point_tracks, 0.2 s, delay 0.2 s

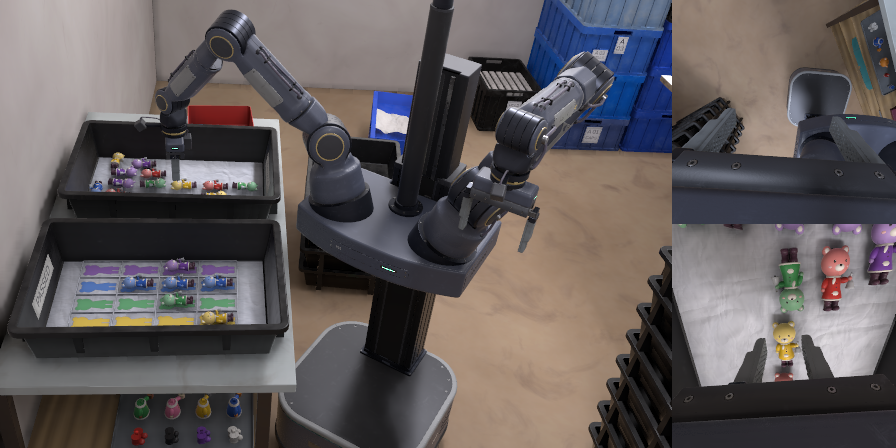R -444 -145 2028, -9 80 59, -21 -59 78, 40. L 299 18 1399, -9 80 59, -86 -36 36, 110. Base. Camera 1184, 9 -80 -59
0: (173.1, 132.5, 1.958)
1: (175.1, 176.4, 2.005)
2: (174.3, 164.7, 2.052)
10: (506.2, 179.8, 1.329)
11: (460.3, 220.2, 1.422)
12: (524.2, 245.0, 1.376)
base: (0.000, 0.000, 0.000)

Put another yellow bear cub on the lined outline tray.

0: (173.0, 139.8, 1.970)
1: (175.0, 183.3, 2.017)
2: (174.2, 171.5, 2.064)
10: (506.5, 179.8, 1.329)
11: (460.5, 220.2, 1.422)
12: (524.4, 245.1, 1.376)
